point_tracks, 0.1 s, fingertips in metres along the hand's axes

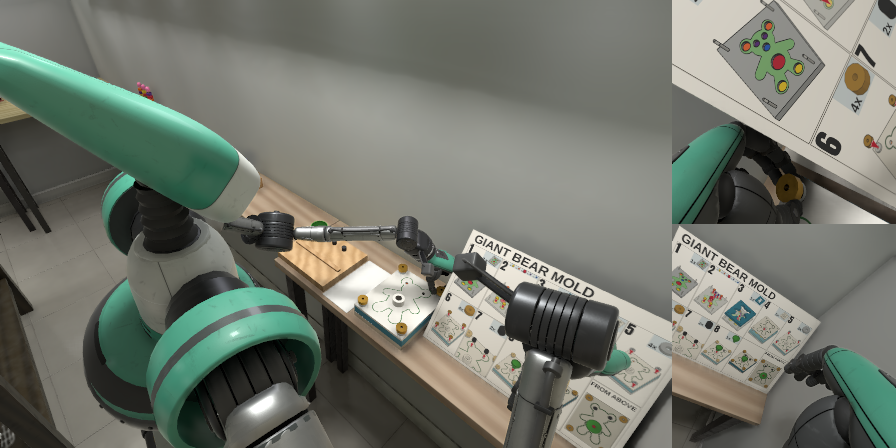R 262 190 467, 3 80 60, 83 -35 43, 96, tips 15 -12 123, 21 106 124, 4 106 125, -13 107 122, -28 104 102. L 278 175 990, 3 80 60, -99 10 -9, 20, tips 15 -30 124, 23 -66 125, 6 -65 124, -10 -41 60, -21 -41 55. Base. Camera 810, -3 -80 -60
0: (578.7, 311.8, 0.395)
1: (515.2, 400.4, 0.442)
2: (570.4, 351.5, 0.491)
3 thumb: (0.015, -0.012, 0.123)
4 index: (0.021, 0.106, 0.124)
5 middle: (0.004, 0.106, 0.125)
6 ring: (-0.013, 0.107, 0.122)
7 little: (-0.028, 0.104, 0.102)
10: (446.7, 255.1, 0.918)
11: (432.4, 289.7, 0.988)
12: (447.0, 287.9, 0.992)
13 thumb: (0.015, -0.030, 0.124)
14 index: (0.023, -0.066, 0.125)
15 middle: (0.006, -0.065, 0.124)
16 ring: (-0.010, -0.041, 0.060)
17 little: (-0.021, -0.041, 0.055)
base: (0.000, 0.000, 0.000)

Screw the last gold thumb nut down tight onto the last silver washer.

0: (579.7, 312.5, 0.394)
1: (515.9, 401.1, 0.442)
2: (571.1, 352.1, 0.491)
10: (446.9, 255.3, 0.918)
11: (435.3, 287.8, 0.994)
12: (445.0, 290.0, 0.987)
13 thumb: (0.016, -0.039, 0.121)
14 index: (0.023, -0.062, 0.124)
15 middle: (0.006, -0.062, 0.124)
16 ring: (-0.010, -0.041, 0.058)
17 little: (-0.021, -0.041, 0.054)
